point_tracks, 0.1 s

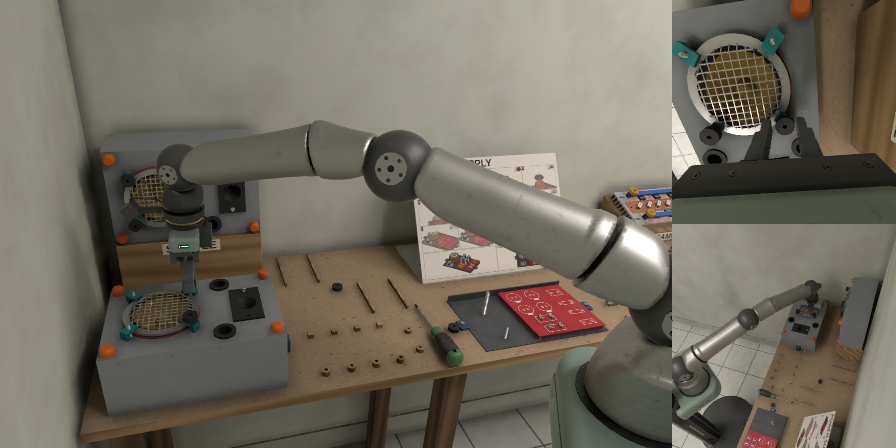R -271 103 917, -8 88 47, -22 -48 85, 30. Base. Camera 670, 4 -89 -45
0: (183.7, 222.0, 0.860)
1: (187.3, 287.2, 0.896)
2: (188.2, 271.4, 0.938)
base: (0.000, 0.000, 0.000)

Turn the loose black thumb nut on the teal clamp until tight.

0: (183.8, 221.7, 0.861)
1: (194.1, 285.7, 0.901)
2: (182.5, 272.3, 0.935)
